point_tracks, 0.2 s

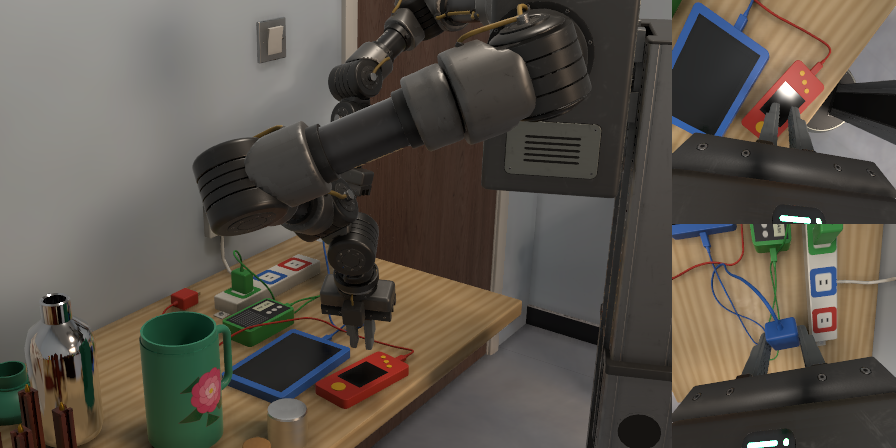R -8 0 1833, -22 95 22, -85 -29 44, 37. L 42 189 1513, 8 77 64, 97 9 -23, 14. Base. Camera 811, 0 -93 -36
0: (344.4, 164.1, 1.807)
1: (343.4, 227.0, 1.820)
2: (318.9, 218.5, 1.845)
10: (356.2, 285.5, 1.436)
11: (371.2, 340.0, 1.509)
12: (350.7, 337.5, 1.517)
base: (0.000, 0.000, 0.000)

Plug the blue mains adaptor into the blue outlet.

0: (332.2, 165.0, 1.826)
1: (323.2, 226.4, 1.820)
2: (303.6, 219.4, 1.843)
10: (356.3, 285.4, 1.437)
11: (371.3, 339.9, 1.509)
12: (350.8, 337.4, 1.517)
